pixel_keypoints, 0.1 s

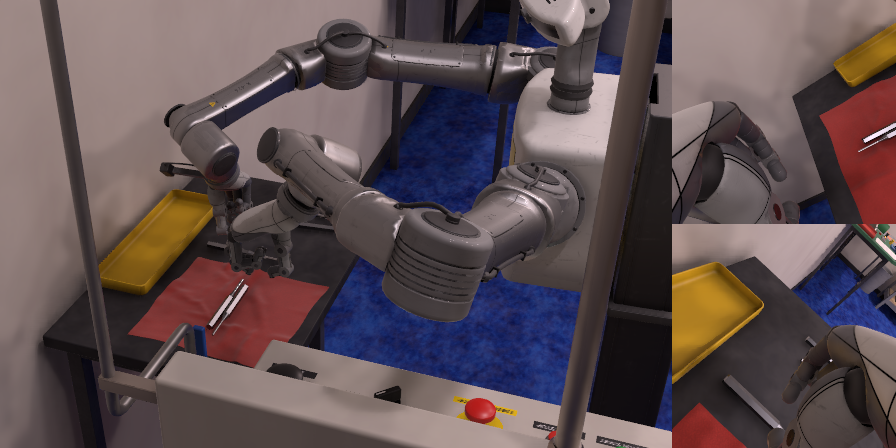R -206 4 1822, 0 88 48, 20 -47 86, 14, tips 16 30 123, 17 73 124, 7 47 80, -11 43 71. L -115 76 1467, -1 85 53, 98 11 -16, 10, tips 17 -32 122, 18 -70 124, 7 -47 80, -11 -43 71. Base. Camera 1067, 1 -84 -54

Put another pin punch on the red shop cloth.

R389415509389502513397491509t500500500i500500500m500500500r500500500 L422473500t500500500i500500500m500500499r500500499
